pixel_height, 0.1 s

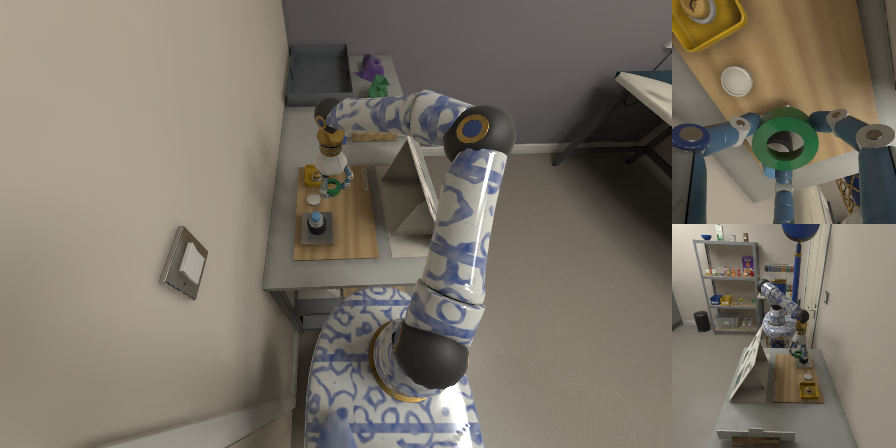R -15 602 528, -1 100 1, 61 1 -79, 51, tips 0 -32 146, 30 17 146, -30 17 146. Base. Head 0 57. Camera 753, 0 84 54, 100 0 0

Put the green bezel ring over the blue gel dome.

R323194151499484499485t500522491i471483486m529484486 B500500500 E500500
